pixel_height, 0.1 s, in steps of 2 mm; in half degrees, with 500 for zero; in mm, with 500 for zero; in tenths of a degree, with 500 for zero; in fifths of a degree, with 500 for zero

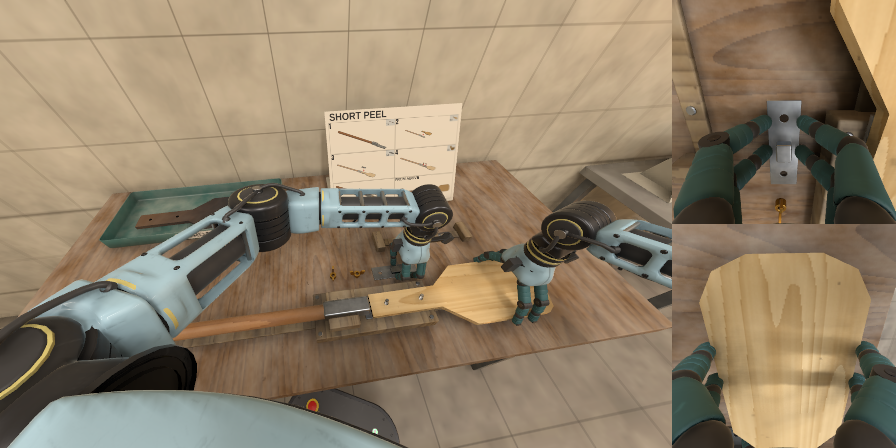R 390 496 238, 0 100 0, 14 0 -99, 112, tips 19 -74 125, 19 78 124, -19 78 123, -19 -75 125. L 176 521 302, 0 100 0, 14 0 -99, 25, tips 19 20 131, 19 -20 131, -19 -21 131, -19 20 131. Base. Head 17 49. Camera 1357, 0 75 66, 100 0 0

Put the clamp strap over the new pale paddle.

R500286429500500500500t500525508i500457510m500457510r500537509 L402267417500500500491t500495500i500504500m500504500r500496500 B500500500
